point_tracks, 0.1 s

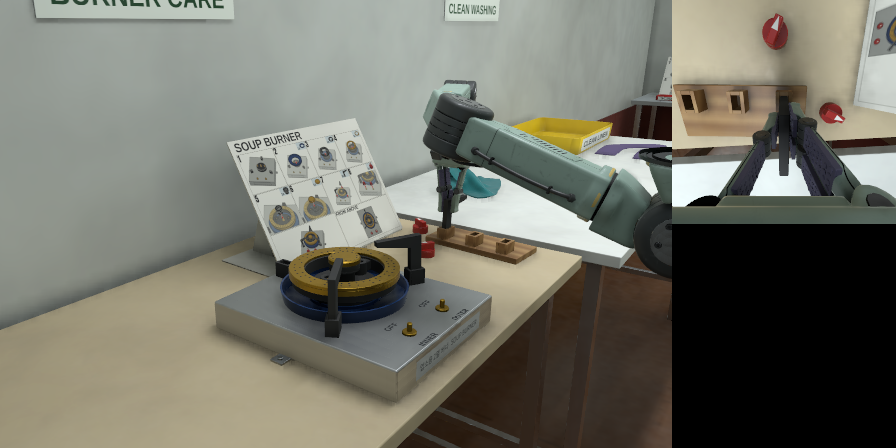R 264 -46 1392, -3 96 26, -74 -20 64, 11. Base. Camera 479, -1 -95 -31
0: (453.4, 151.6, 1.360)
1: (454.9, 204.4, 1.382)
2: (443.1, 202.0, 1.402)
base: (0.000, 0.000, 0.000)

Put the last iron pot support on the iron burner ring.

0: (453.6, 148.1, 1.358)
1: (452.9, 200.7, 1.383)
2: (445.4, 199.1, 1.396)
